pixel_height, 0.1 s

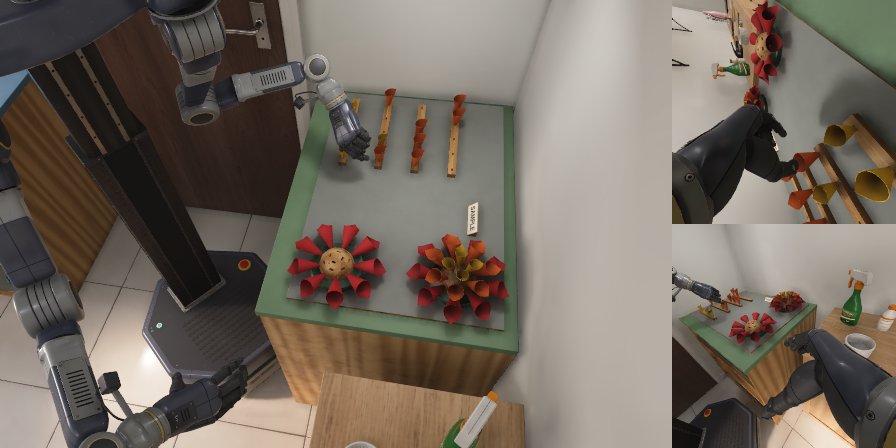R -274 892 290, -4 72 69, 98 -10 16, 96, tips 15 -12 123, 21 106 124, 4 106 125, -13 107 122, -28 104 102. L 34 964 897, 67 74 5, 8 -13 99, 26, tips 15 -18 125, 15 -75 126, 6 -43 74, -10 -40 66, -21 -39 59. Base. Camera 1066, -4 83 56, 100 5 0

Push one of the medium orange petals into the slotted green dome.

R207370174500500500500 L367145094492488503499t500500500i500500500m500500500r500500499l499500500 B500500500
